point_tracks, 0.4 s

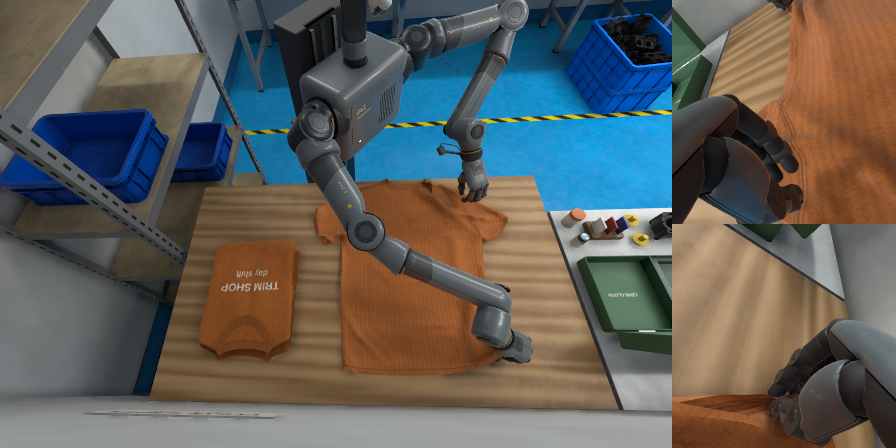R 463 336 844, 5 47 88, 95 26 -19, 0, tips 17 44 121, 24 58 125, 6 55 124, -13 50 121. L 439 -101 1041, 7 47 88, -37 -81 46, 11, tips 17 -35 123, 25 -62 125, 6 -63 125, -14 -64 121. Base. Camera 957, -8 -48 -87
0: (522.9, 337.9, 0.739)
1: (497.7, 342.7, 0.846)
2: (505.2, 345.1, 0.842)
3: (0.017, 0.044, 0.121)
4: (0.024, 0.058, 0.125)
5: (0.006, 0.055, 0.124)
6: (-0.013, 0.050, 0.121)
10: (475.1, 172.0, 0.935)
11: (460.7, 190.2, 1.048)
12: (465.8, 197.0, 1.033)
13: (0.017, -0.035, 0.123)
14: (0.025, -0.062, 0.125)
15: (0.006, -0.063, 0.125)
16: (-0.014, -0.064, 0.121)
base: (0.000, 0.000, 0.000)

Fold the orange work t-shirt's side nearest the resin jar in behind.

0: (522.9, 338.1, 0.738)
1: (497.7, 342.8, 0.846)
2: (505.2, 345.2, 0.842)
3: (0.023, 0.076, 0.102)
4: (0.023, 0.032, 0.113)
5: (0.006, 0.044, 0.118)
6: (-0.013, 0.051, 0.121)
10: (467.8, 178.4, 0.962)
11: (454.0, 194.1, 1.077)
12: (459.1, 202.3, 1.061)
13: (0.017, -0.031, 0.123)
14: (0.025, -0.063, 0.125)
